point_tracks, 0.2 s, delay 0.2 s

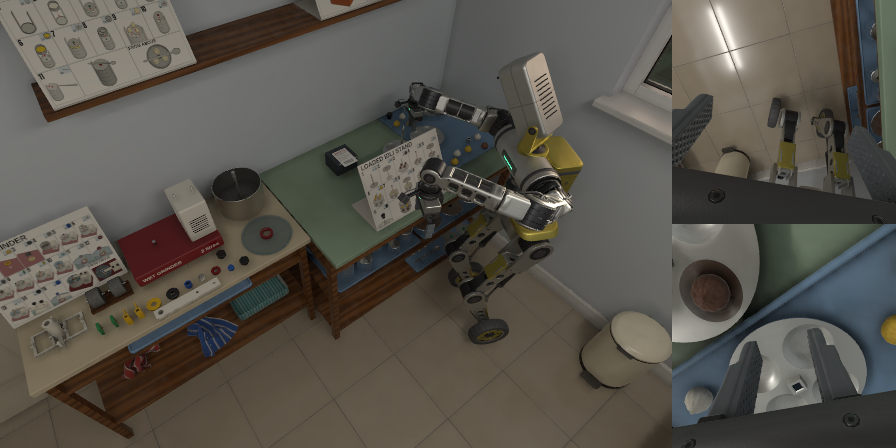R 384 -494 2052, 3 65 76, -23 -74 64, 38. L 278 -13 1293, 3 64 76, -12 -76 64, 110. Base. Camera 2154, -3 -64 -76
0: (413.7, 104.7, 1.961)
1: (413.1, 128.8, 2.034)
2: (409.0, 122.0, 2.071)
10: (427.6, 192.6, 1.202)
11: (417.0, 204.2, 1.335)
12: (427.6, 234.9, 1.252)
base: (0.000, 0.000, 0.000)

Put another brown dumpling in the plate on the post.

0: (419.4, 94.1, 2.026)
1: (418.5, 118.0, 2.097)
2: (414.5, 111.1, 2.138)
10: (427.6, 192.6, 1.202)
11: (417.0, 204.2, 1.335)
12: (427.5, 234.9, 1.252)
